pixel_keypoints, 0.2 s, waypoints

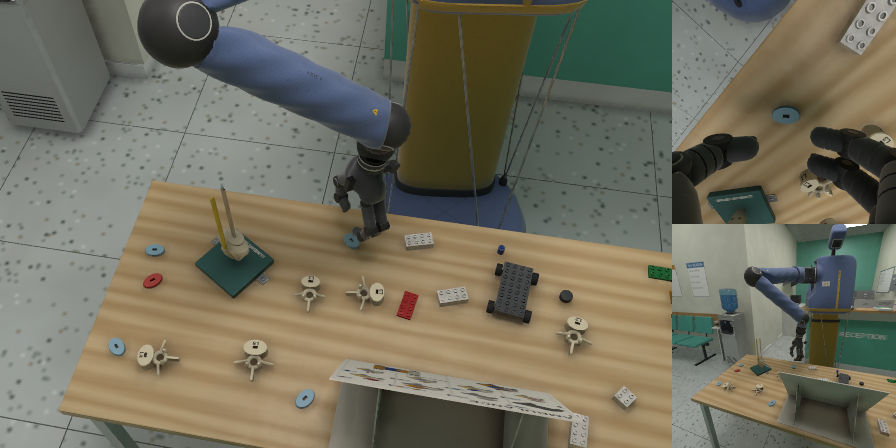R 39 -9 1612, -18 63 75, 51 71 -48, 49, tips 0 -37 159, 15 35 161, -15 35 161. Base. Camera 1415, -1 -56 -83

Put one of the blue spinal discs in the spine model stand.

R524449518505484517522519515t500500500i500500500m500500500 B500500500
